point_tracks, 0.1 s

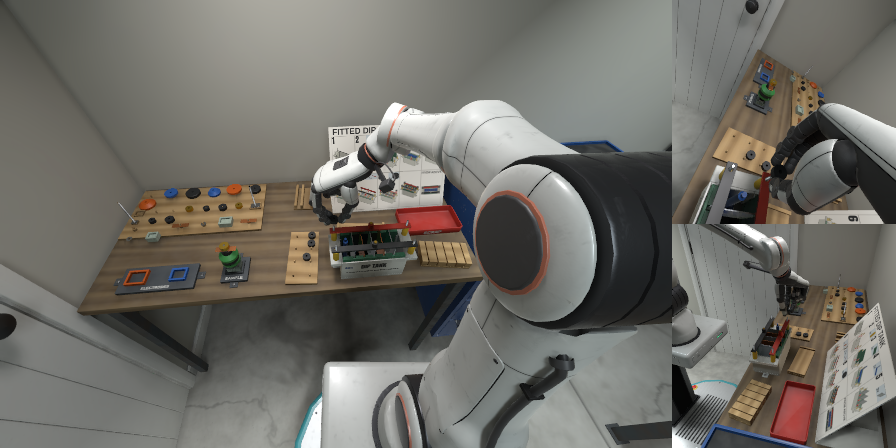R -5 -19 718, 0 66 75, -99 -13 11, 15, tips 21 47 176, 34 83 178, 8 83 177, -15 61 79, -31 59 72. Base. Camera 710, 0 -66 -75
0: (332.7, 181.7, 0.628)
1: (339.4, 216.7, 0.716)
2: (326.8, 215.2, 0.720)
3: (0.021, 0.047, 0.176)
4: (0.034, 0.083, 0.178)
5: (0.008, 0.083, 0.177)
6: (-0.015, 0.061, 0.079)
7: (-0.031, 0.059, 0.072)
base: (0.000, 0.000, 0.000)

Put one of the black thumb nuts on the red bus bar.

0: (333.2, 181.8, 0.629)
1: (336.7, 216.7, 0.717)
2: (329.5, 215.8, 0.719)
3: (0.023, 0.070, 0.168)
4: (0.032, 0.071, 0.174)
5: (0.008, 0.073, 0.173)
6: (-0.015, 0.062, 0.079)
7: (-0.030, 0.059, 0.072)
